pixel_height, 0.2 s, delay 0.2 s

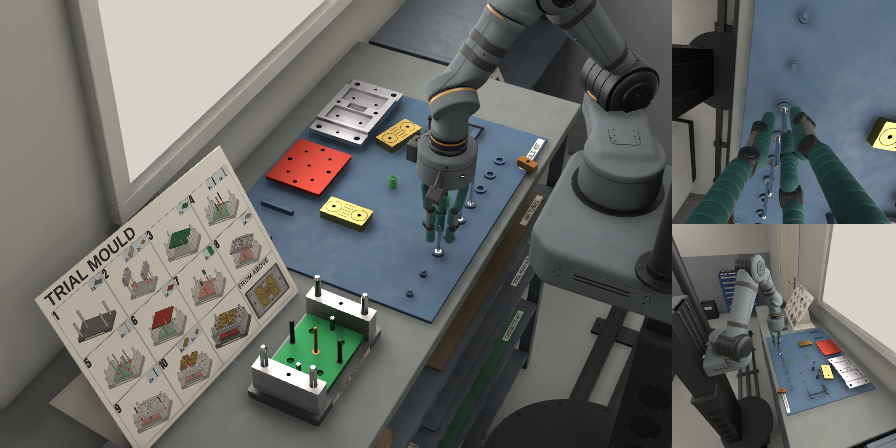R 179 1270 1381, -1 100 1, -90 0 -43, 23. Base. Camera 1331, 0 67 74, 100 1 0

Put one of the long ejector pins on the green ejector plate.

R439231060500500500477
